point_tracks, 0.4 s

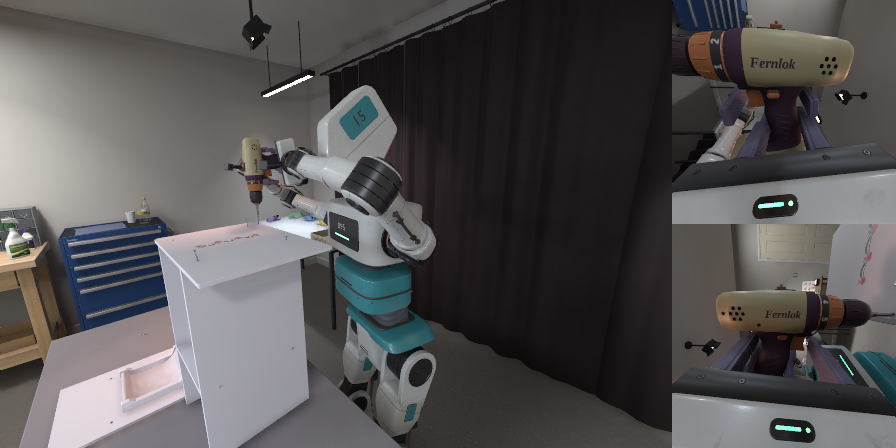R -208 -186 902, 58 16 -80, 13 95 28, 90. L -201 -219 954, -43 -25 87, -16 -92 -35, 47. Base. Camera 703, -3 -98 -22
0: (257.3, 165.7, 0.999)
1: (267.0, 147.8, 0.887)
2: (273.7, 182.3, 0.918)
10: (285.7, 160.7, 0.850)
11: (273.6, 148.8, 0.942)
12: (278.2, 168.4, 0.965)
base: (0.000, 0.000, 0.000)

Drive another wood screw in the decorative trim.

0: (257.2, 165.6, 0.999)
1: (268.3, 153.9, 0.893)
2: (272.6, 176.5, 0.913)
10: (285.8, 160.3, 0.849)
11: (273.8, 149.8, 0.943)
12: (277.9, 166.5, 0.963)
